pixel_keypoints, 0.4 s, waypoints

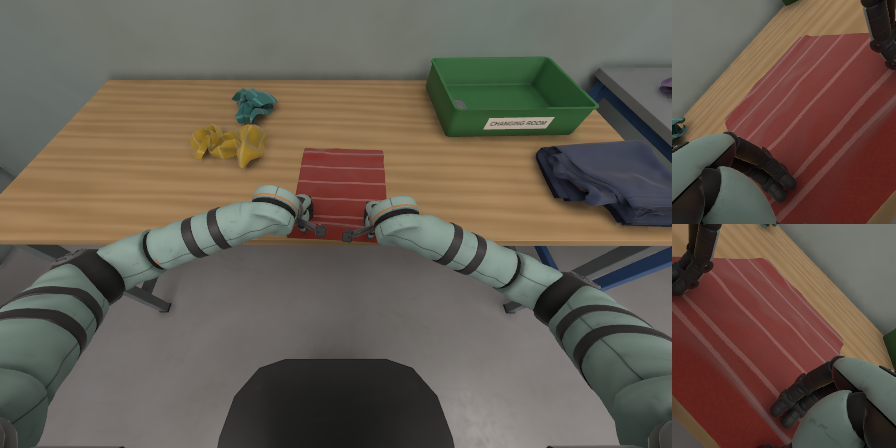R 80 11 615, -5 55 84, 2 -84 55, 25, tips 12 21 104, 18 58 106, 4 58 105. L -72 -4 624, 5 55 83, -13 83 -54, 29, tips 12 -18 104, 18 -60 105, 4 -60 106. Base. Head 0 48. Camera 534, 0 -55 -84

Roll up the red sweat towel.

R541461503532520499531494506t500500500i500501499m500500501 L463449504468512500473483506t500500500i500500500m500500500 B500500500 E500500
